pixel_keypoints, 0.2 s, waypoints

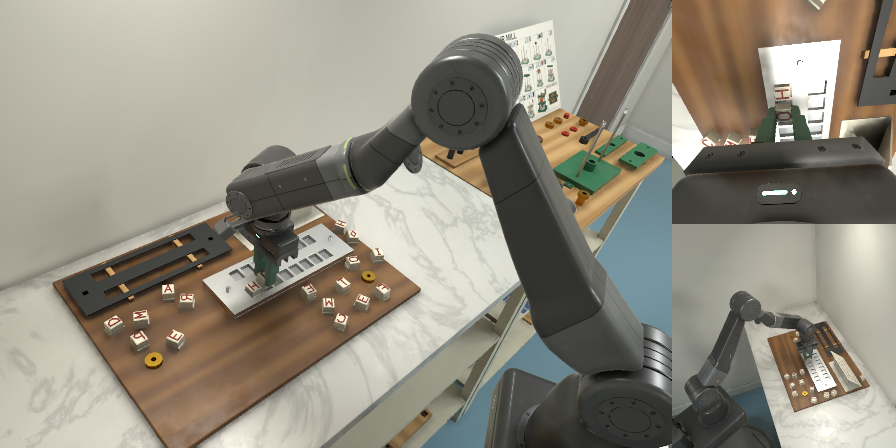R -131 92 983, -14 77 63, -67 -54 51, 21. Base. Camera 1588, 14 -76 -63

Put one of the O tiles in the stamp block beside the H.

R433510511432587516425577505 B500499500
